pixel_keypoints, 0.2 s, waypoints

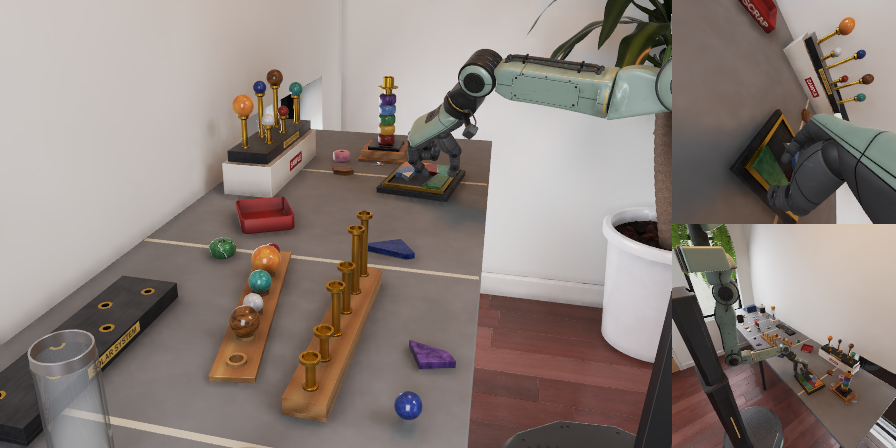R 221 -116 1322, 30 66 68, -90 -4 44, 23, tips 20 27 148, 19 87 150, 8 52 89, -13 48 79. Base. Camera 452, 0 -92 -38

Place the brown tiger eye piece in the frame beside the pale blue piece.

R589353499609417500592417498t500500500i500499500m500501500r500500499 B500500500
